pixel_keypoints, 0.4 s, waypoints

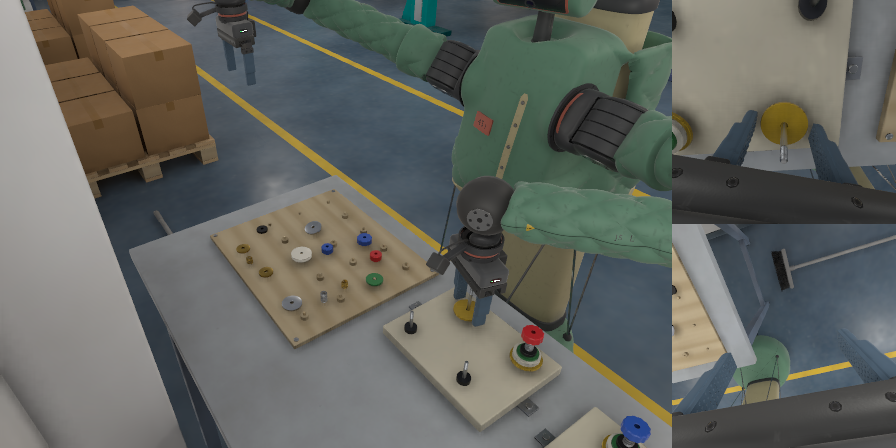R -226 -360 1195, 3 81 59, -51 -49 70, 110. L 231 141 873, 3 81 59, -28 -56 78, 57. Camera 1497, -3 -81 -59

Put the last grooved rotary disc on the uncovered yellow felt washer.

R397194500415284500395261500 L640494462620560464640602467
